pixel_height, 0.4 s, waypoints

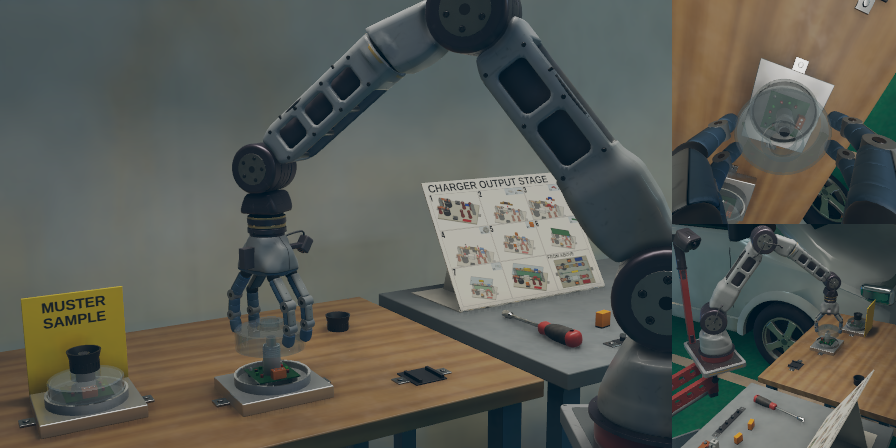R -109 349 1142, 0 100 0, 74 0 -67, 98, tips 19 -58 147, 18 56 147, -18 56 147, -18 -59 147. Base. Camera 455, 0 16 99, 100 2 0

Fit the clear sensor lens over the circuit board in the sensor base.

R270334095500500500484t500512501i500480501m500480501r500523501 B500500500
